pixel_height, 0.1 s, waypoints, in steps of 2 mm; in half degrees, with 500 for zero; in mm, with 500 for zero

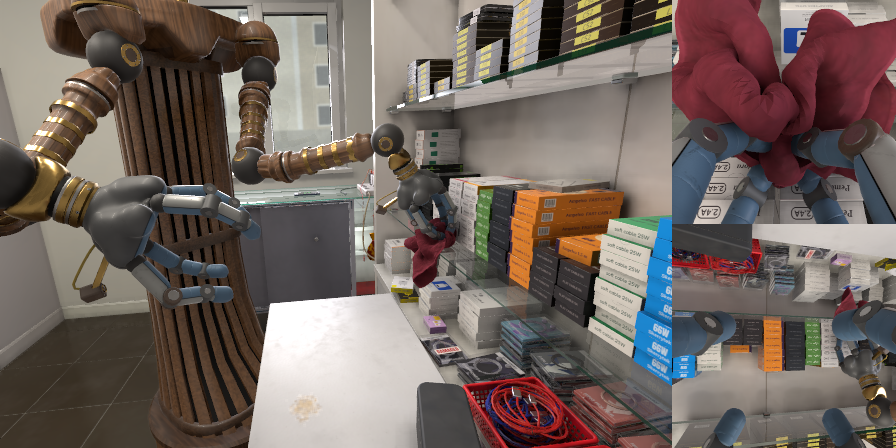R -160 159 488, 82 47 32, 5 -63 78, 109, tips 0 -65 179, 64 0 179, 0 64 179, -64 0 179. L 275 257 910, 53 85 5, -67 37 64, 15, tips 0 17 178, 21 -1 179, 1 -17 180, -19 2 179. Camera 1273, -1 24 97, 100 4 0

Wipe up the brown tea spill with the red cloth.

R230251557500500500501i500500500m500500500r500500500 L440227508500500501486t500493497i487501494m498515492r512498494
